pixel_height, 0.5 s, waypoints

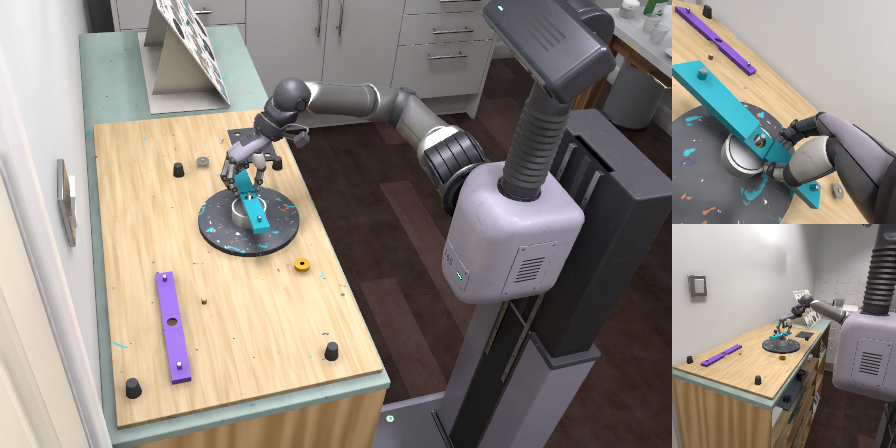R -101 822 989, 6 98 -19, -96 0 -29, 24, tips 12 21 104, 20 57 106, 5 58 105, -8 36 46. Base. Camera 898, 6 67 74, 100 -9 0

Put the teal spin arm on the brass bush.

R245188075509500503485t503525492i498486496m500489496r500499501 B500500500
